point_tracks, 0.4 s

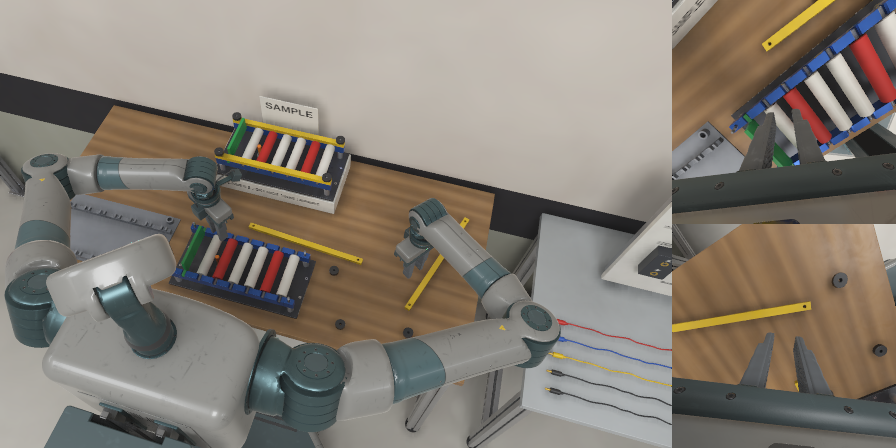R 205 119 1471, -1 52 85, -79 52 -33, 30. L -320 21 1514, -1 52 85, 70 61 -36, 25. Base. Camera 2235, 1 -52 -86
0: (418.6, 245.9, 1.369)
1: (419.2, 262.6, 1.479)
2: (405.2, 272.8, 1.463)
10: (210.2, 206.6, 1.411)
11: (223.2, 235.8, 1.505)
12: (212.9, 225.5, 1.522)
base: (0.000, 0.000, 0.000)

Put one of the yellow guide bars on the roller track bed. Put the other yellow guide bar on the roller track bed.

0: (424.2, 245.6, 1.381)
1: (425.9, 264.8, 1.487)
2: (408.6, 269.8, 1.479)
10: (231.9, 204.1, 1.432)
11: (240.9, 234.1, 1.525)
12: (235.4, 221.3, 1.545)
